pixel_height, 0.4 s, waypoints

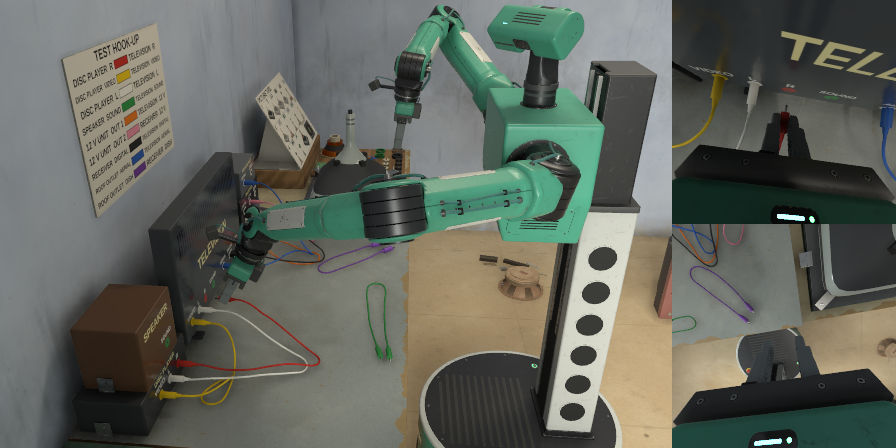R 160 539 1591, -14 99 2, 12 0 99, 30. L -262 738 1139, -49 87 5, 11 0 99, 11. Base. Camera 809, -1 44 90, 100 2 0

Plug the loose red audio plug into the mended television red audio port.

R397141269 L217294071500500500490
